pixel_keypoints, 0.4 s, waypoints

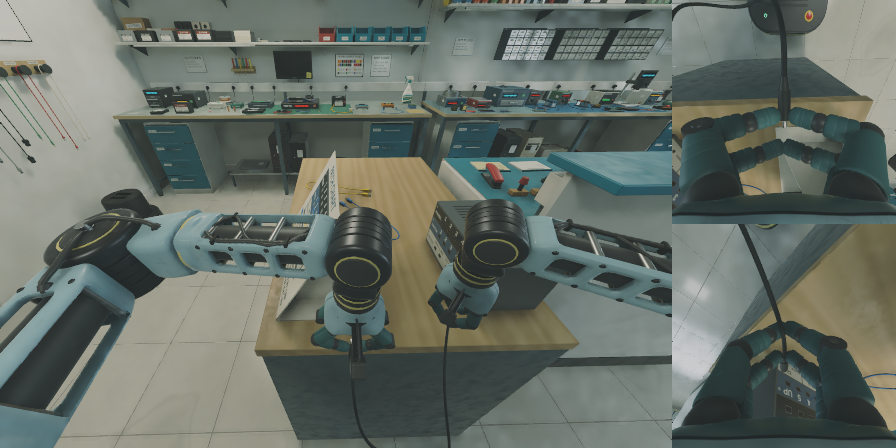R 225 172 443, 11 73 68, -74 -40 54, 0, tips 18 -3 132, 19 7 132, -19 9 131, -19 -9 131. L 25 195 386, 0 77 64, -100 -2 1, 5, tips 19 11 108, 19 -11 108, -19 -6 107, -19 6 107. Base. Camera 1357, 0 -80 -60

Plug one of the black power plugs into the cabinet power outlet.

R607569639606623606597610619t500518490i500473484m500477487r500523487 L518612500508670499520671500t500497499i500504497m500503498r500497498 B500500500
